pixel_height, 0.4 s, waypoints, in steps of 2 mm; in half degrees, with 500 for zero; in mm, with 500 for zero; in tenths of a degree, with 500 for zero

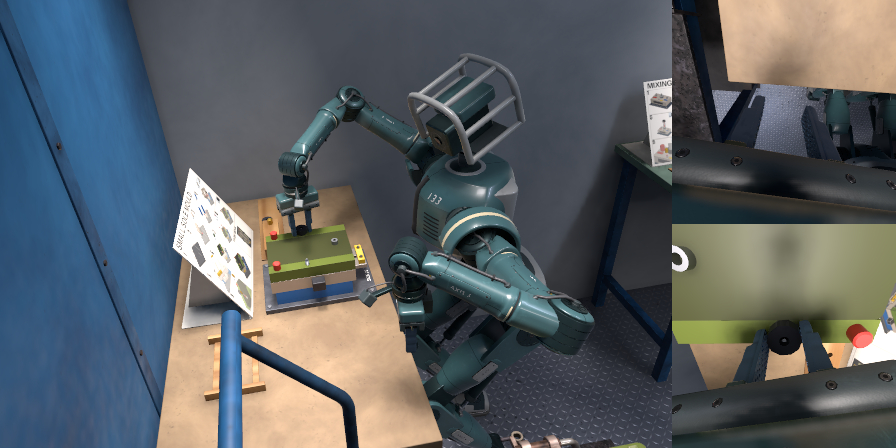R -171 876 1300, 0 100 0, -93 0 -38, 35. L 83 835 814, 0 100 0, 0 0 100, 42. Base. Camera 1818, -5 55 83, 100 8 0

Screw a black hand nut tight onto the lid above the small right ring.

R301228472500501500515 L409336492 B500500500
